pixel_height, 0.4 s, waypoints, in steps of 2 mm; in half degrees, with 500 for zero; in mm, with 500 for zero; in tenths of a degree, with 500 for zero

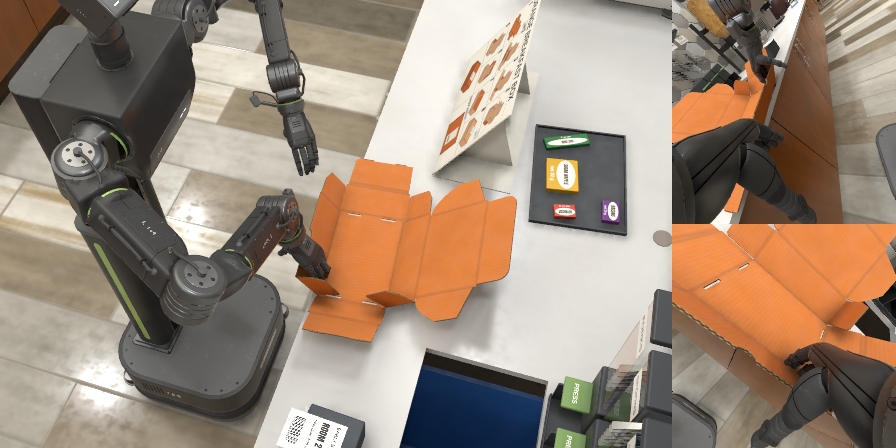R -122 1398 853, -32 94 11, 89 34 -30, 81, tips 14 -10 103, 18 89 104, 4 95 104, -11 90 102, -24 88 86. L -141 1387 1148, 0 100 0, -33 0 94, 81, tips 13 11 103, 18 -89 104, 3 -90 105, -11 -90 102, -24 -88 86. Base. Camera 2323, -3 83 56, 100 3 0

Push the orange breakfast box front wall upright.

R291259463500500500500t499499500i500500500m499496501r500500500l500500500 L291169463488489493500t500500500i500500500m500500500r500501500 B500500500
